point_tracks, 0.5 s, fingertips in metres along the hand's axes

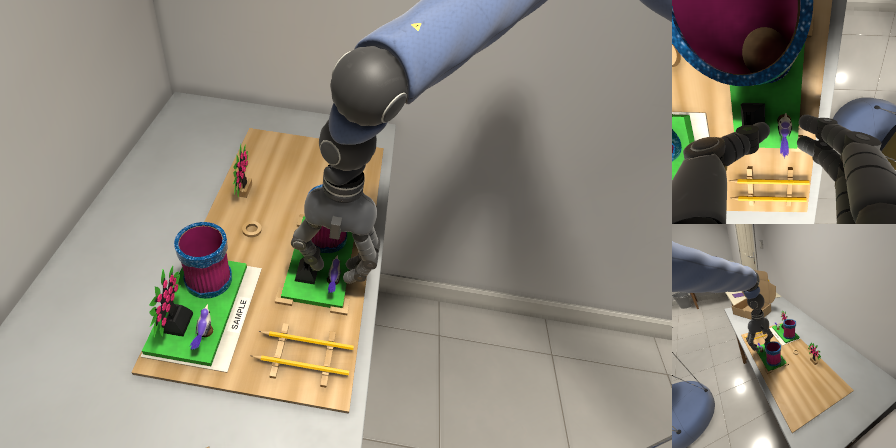R -2 70 816, -7 68 73, 98 18 -7, 37, tips 0 -31 177, 15 29 178, -15 29 178. Base. Camera 1469, 7 -68 -72
0: (338.8, 215.5, 0.729)
1: (317.7, 260.3, 0.818)
2: (349.7, 266.3, 0.814)
3 thumb: (0.000, -0.031, 0.177)
4 index: (0.015, 0.029, 0.178)
5 middle: (-0.015, 0.029, 0.178)
base: (0.000, 0.000, 0.000)

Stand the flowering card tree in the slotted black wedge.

0: (332.1, 158.1, 0.669)
1: (306.9, 212.7, 0.759)
2: (348.0, 220.1, 0.754)
3 thumb: (0.000, -0.036, 0.177)
4 index: (0.015, 0.034, 0.178)
5 middle: (-0.015, 0.035, 0.178)
